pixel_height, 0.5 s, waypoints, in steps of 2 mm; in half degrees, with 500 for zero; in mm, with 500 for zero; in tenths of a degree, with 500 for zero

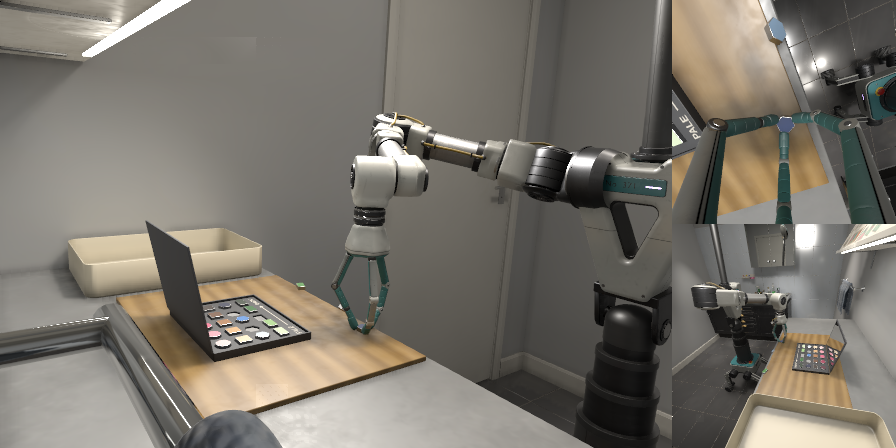R 69 366 914, 0 100 0, 95 0 -30, 20, tips 0 -15 199, 16 9 199, -13 8 199. Base. Camera 1228, 1 18 98, 100 -4 0

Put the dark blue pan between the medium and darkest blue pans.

R271303444500545500485t500506499i491495497m508495497 B500500500
